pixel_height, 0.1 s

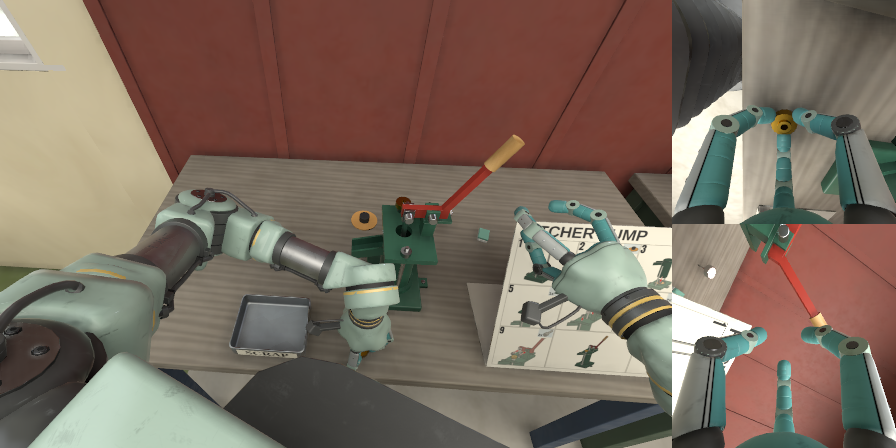R 296 359 328, -22 12 97, -3 -99 12, 46, tips 0 -31 147, 27 15 147, -27 15 147. L 49 660 256, 0 100 0, -59 0 80, 24, tips 0 20 146, 17 -9 145, -18 -11 146. Base. Head 26 48. Camera 674, 0 74 67, 100 0 0

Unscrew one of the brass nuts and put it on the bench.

R536219315t500500500i500500500m500500500 L360347014500500500485t500495498i494503497m509505497 B500500500
